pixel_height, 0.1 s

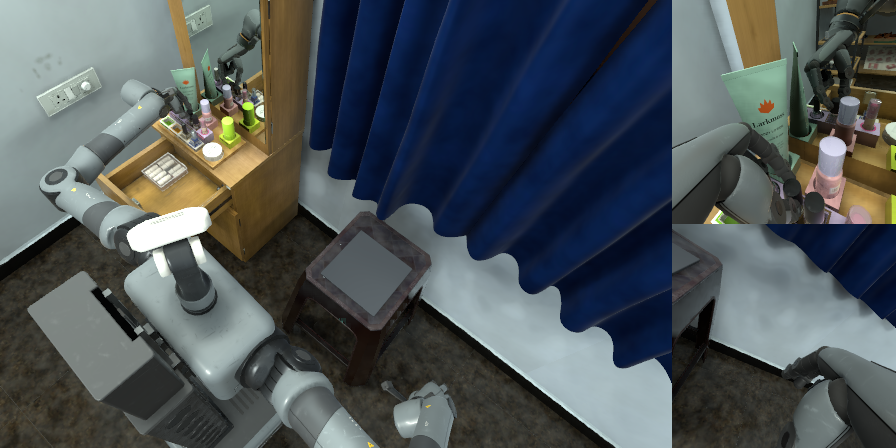R 365 1233 185, -1 100 0, 85 0 53, 96, tips 17 -13 122, 29 106 123, 6 107 125, -18 107 121. L -380 1129 1065, 48 88 1, 15 -7 -99, 6, tips 17 -30 124, 25 -61 125, 6 -45 63, -14 -43 56. Base. Camera 1365, 10 86 50, 99 -11 0

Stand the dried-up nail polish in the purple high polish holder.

R418398132 L186112234500500500494t502492498i499508497m500500500r500500500 B500500500
